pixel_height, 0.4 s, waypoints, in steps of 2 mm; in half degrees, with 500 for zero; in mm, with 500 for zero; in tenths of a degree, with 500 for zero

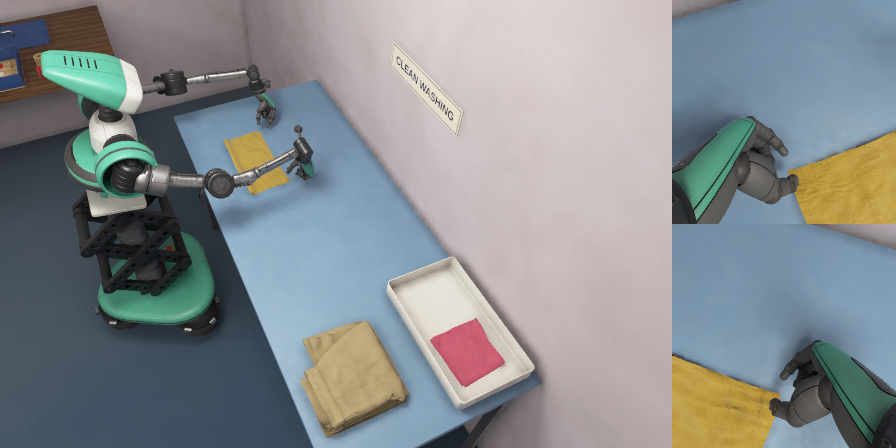R -140 1474 1478, -63 76 14, 75 55 37, 16, tips 15 25 125, 15 69 125, 6 44 74, -10 41 66, -22 40 59. L -290 1477 1782, -29 76 -58, -74 -56 -37, 16, tips 15 -25 124, 15 -69 126, 6 -43 75, -10 -40 66, -21 -39 59. Base. Camera 2320, 2 77 63, 100 -2 0

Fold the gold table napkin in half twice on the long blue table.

R291166440504474475501t500500500i500500500m500500500r500500500l500500500 L261115439521491484500t500500500i500500500m500500500r500500500l499500500 B500500500
